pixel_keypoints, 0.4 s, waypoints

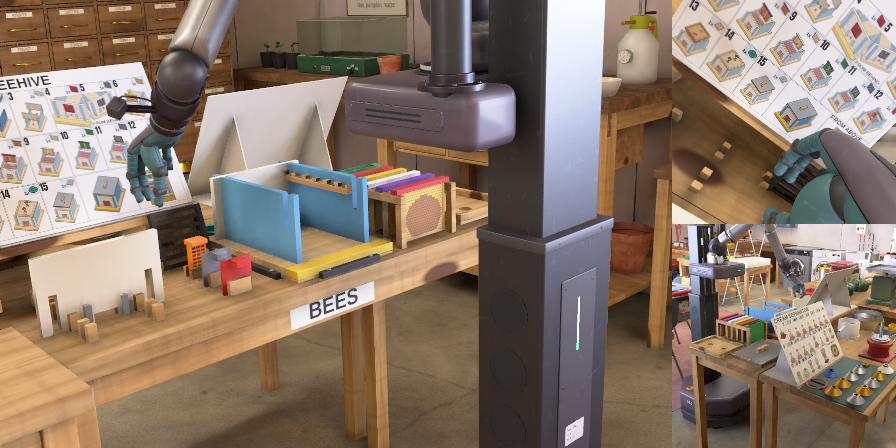R -313 -47 1413, 4 96 29, -65 -19 73, 34, tips 15 22 124, 24 71 125, 6 72 125, -10 40 66, -22 39 59. Base. Camera 501, -5 -96 -28

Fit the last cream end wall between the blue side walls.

R248397417266515415250505421t500500500i500500501m500500500r500500500l500500500 B500500500
